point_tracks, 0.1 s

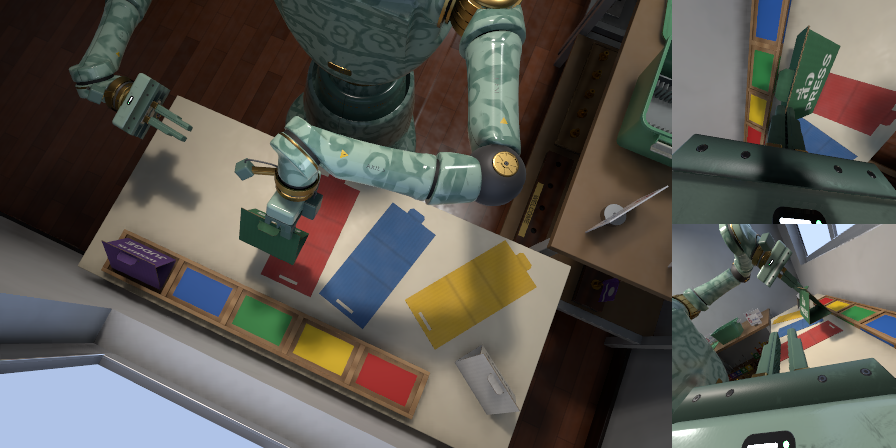R -293 -177 933, 85 51 -11, -51 86 5, 12. L -86 11 880, -17 58 79, 39 -70 60, 1. Base. Camera 1062, 0 -23 -97
0: (130.4, 99.4, 0.947)
1: (185.3, 122.7, 0.933)
2: (177.0, 137.2, 0.934)
10: (294.3, 186.1, 0.785)
11: (289.7, 225.1, 0.887)
12: (284.5, 233.2, 0.874)
base: (0.000, 0.000, 0.000)

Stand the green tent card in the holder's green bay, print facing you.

0: (145.3, 79.0, 0.976)
1: (198.0, 103.7, 0.963)
2: (188.9, 117.0, 0.962)
10: (299.0, 217.3, 0.801)
11: (294.8, 251.7, 0.903)
12: (290.2, 260.0, 0.892)
